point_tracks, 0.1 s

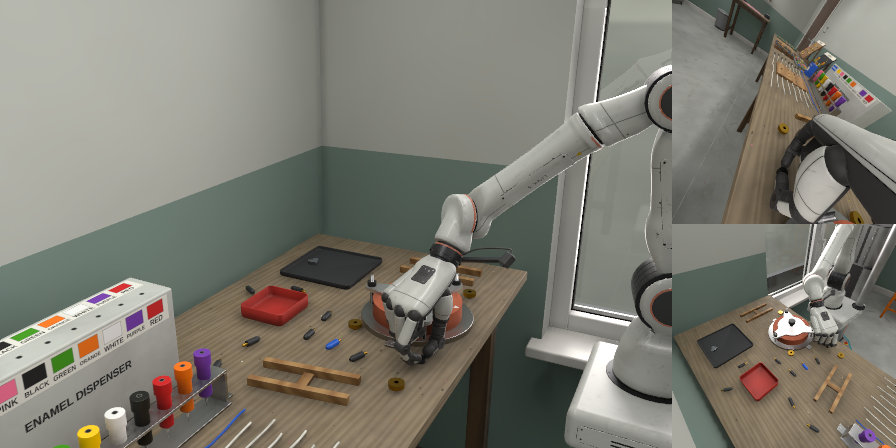R 159 259 1215, -3 96 28, -75 16 -64, 4, tips 25 49 155, 26 83 158, 9 64 88, -14 61 79, -31 59 72. Base. Camera 648, -1 -94 -33
0: (422.9, 300.6, 1.181)
1: (422.8, 357.0, 1.223)
2: (414.5, 360.7, 1.208)
3: (0.025, 0.049, 0.155)
4: (0.026, 0.083, 0.158)
5: (0.009, 0.064, 0.088)
6: (-0.014, 0.061, 0.079)
7: (-0.031, 0.059, 0.072)
base: (0.000, 0.000, 0.000)

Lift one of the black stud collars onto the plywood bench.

0: (423.2, 300.8, 1.182)
1: (422.3, 357.4, 1.222)
2: (415.2, 360.6, 1.209)
3: (0.025, 0.060, 0.149)
4: (0.028, 0.071, 0.151)
6: (-0.015, 0.061, 0.079)
